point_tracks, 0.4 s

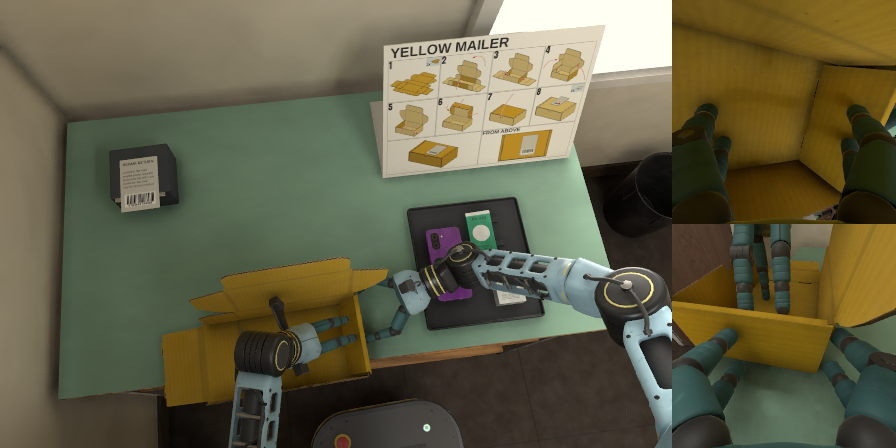R 54 174 1066, -87 44 22, -37 -88 29, 83, tips 19 -50 131, 19 49 131, -19 48 131, -19 -48 131. L -37 226 1043, 34 13 93, 87 -42 -26, 112, tips 18 65 131, 19 -68 131, -19 -63 132, -19 67 131. Base. Camera 1104, 1 -32 -95
0: (418.0, 286.8, 1.040)
1: (372.8, 337.2, 1.051)
2: (352.4, 288.3, 1.081)
3: (0.019, -0.050, 0.131)
4: (0.019, 0.049, 0.131)
5: (-0.019, 0.048, 0.131)
6: (-0.019, -0.048, 0.131)
10: (289.1, 346.5, 0.932)
11: (345.7, 328.3, 1.026)
12: (286.4, 353.6, 1.061)
13: (0.018, 0.065, 0.131)
14: (0.019, -0.068, 0.131)
15: (-0.019, -0.063, 0.132)
16: (-0.019, 0.067, 0.131)
base: (0.000, 0.000, 0.000)

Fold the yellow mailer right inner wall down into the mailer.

0: (423.8, 300.2, 1.034)
1: (367.7, 335.2, 1.056)
2: (360.7, 289.4, 1.084)
3: (0.019, -0.049, 0.131)
4: (0.019, 0.048, 0.131)
5: (-0.019, 0.049, 0.131)
10: (304.8, 347.5, 0.943)
11: (352.7, 334.1, 1.049)
12: (289.5, 354.3, 1.068)
13: (0.018, 0.066, 0.131)
14: (0.019, -0.067, 0.131)
15: (-0.019, -0.080, 0.124)
16: (-0.019, 0.065, 0.132)
